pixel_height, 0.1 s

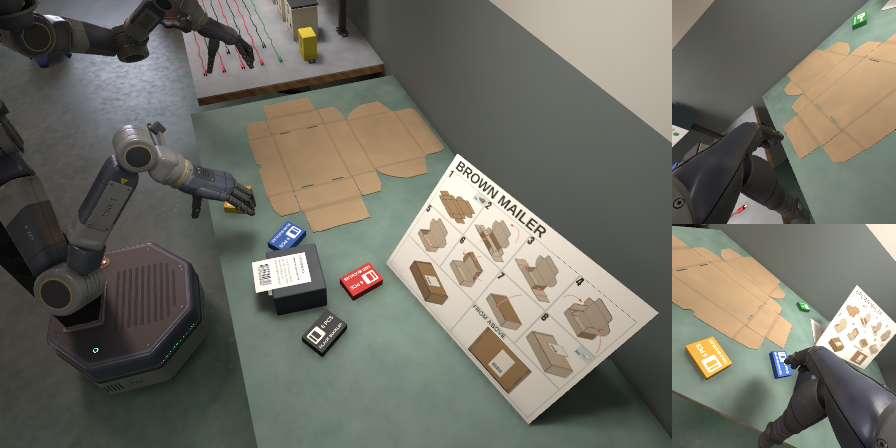R -251 708 634, -1 100 0, 96 1 27, 96, tips 15 -12 123, 21 106 124, 4 106 125, -13 107 122, -28 104 102. L -306 666 1143, -1 100 0, -96 -1 -26, 96, tips 15 12 123, 21 -106 124, 4 -106 125, -13 -107 122, -28 -104 102. Base. Camera 838, 0 77 64, 100 0 0

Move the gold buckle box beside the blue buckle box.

R220207133500500500500 L228065173500500500500 B523501530
